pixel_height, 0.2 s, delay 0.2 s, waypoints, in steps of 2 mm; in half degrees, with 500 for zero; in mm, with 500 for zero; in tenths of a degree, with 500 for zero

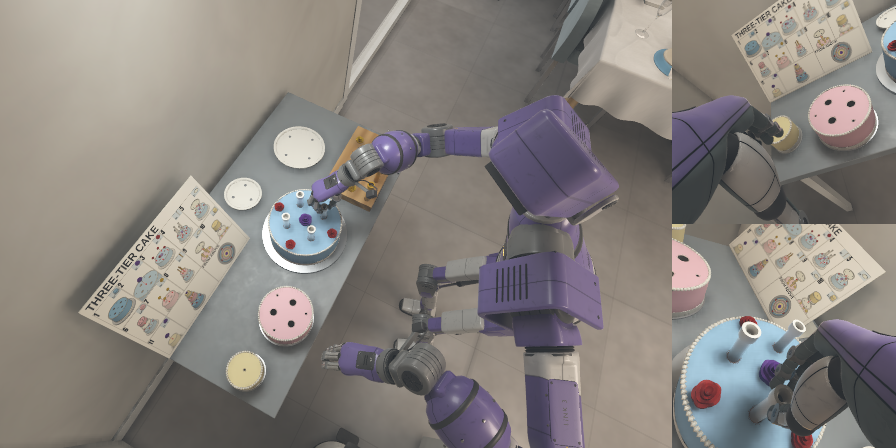R 51 1021 547, -1 100 0, -97 -1 -23, 14, tips 15 31 124, 25 59 125, 6 61 124, -10 43 56. L 117 919 103, 0 100 0, 98 0 -21, 96, tips 15 12 123, 21 -106 124, 4 -106 125, -13 -107 122. Base. Camera 1901, 8 90 43, 100 -8 0

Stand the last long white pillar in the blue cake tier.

R323206440500501499505t500497500i500503500m500502501r500500500 L352358490 B500500500
